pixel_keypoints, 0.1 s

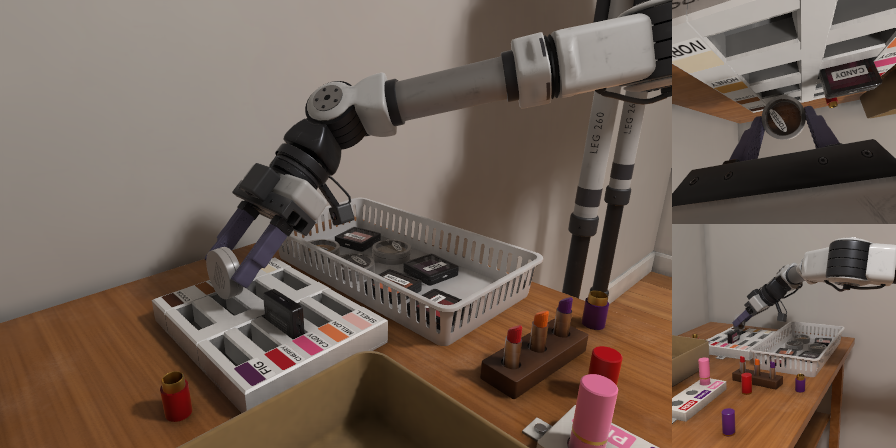R -121 47 561, -55 81 -19, 64 26 -72, 56. Camera 316, -3 -93 -36

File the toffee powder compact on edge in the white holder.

R455442504381550501411580508
